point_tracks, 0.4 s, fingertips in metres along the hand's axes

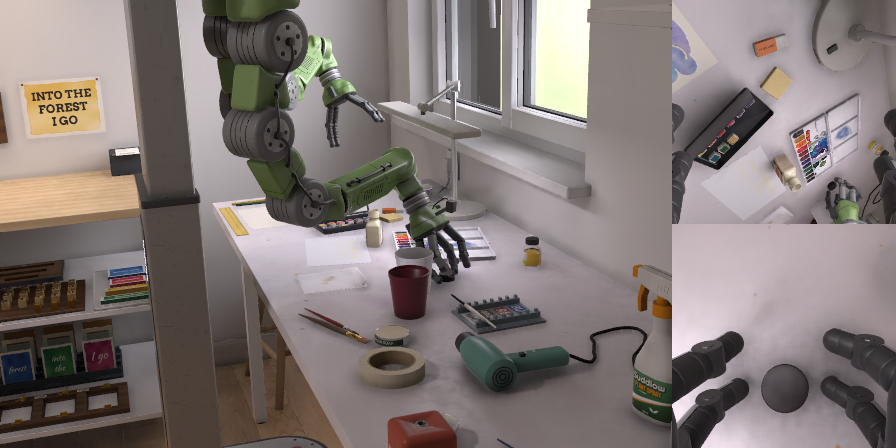R 253 100 1885, 46 89 -8, -61 24 -76, 51, tips 18 -34 146, 18 34 147, -18 34 147, -18 -34 146. L 56 -262 2413, 44 90 -6, 82 -43 -38, 126, tips 18 74 147, 18 -74 147, -18 -74 147, -18 74 147. Base. Camera 649, -5 -96 -27
0: (425.1, 220.2, 1.895)
1: (458.8, 264.3, 1.912)
2: (442.2, 273.5, 1.858)
3 thumb: (0.018, -0.034, 0.146)
4 index: (0.018, 0.034, 0.147)
5 middle: (-0.018, 0.034, 0.147)
6 ring: (-0.018, -0.034, 0.146)
10: (336.1, 91.4, 2.421)
11: (376.8, 117.1, 2.385)
12: (333.6, 141.6, 2.441)
13 thumb: (0.018, 0.074, 0.147)
14 index: (0.018, -0.074, 0.147)
15 middle: (-0.018, -0.074, 0.147)
16 ring: (-0.018, 0.074, 0.147)
base: (0.000, 0.000, 0.000)

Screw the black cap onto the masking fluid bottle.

0: (424.9, 220.6, 1.896)
1: (456.9, 265.6, 1.906)
2: (444.1, 272.8, 1.865)
3 thumb: (0.018, -0.023, 0.146)
4 index: (0.018, 0.023, 0.147)
5 middle: (-0.018, 0.023, 0.147)
6 ring: (-0.018, -0.023, 0.146)
10: (336.2, 91.5, 2.421)
11: (376.9, 117.1, 2.385)
12: (333.6, 141.6, 2.441)
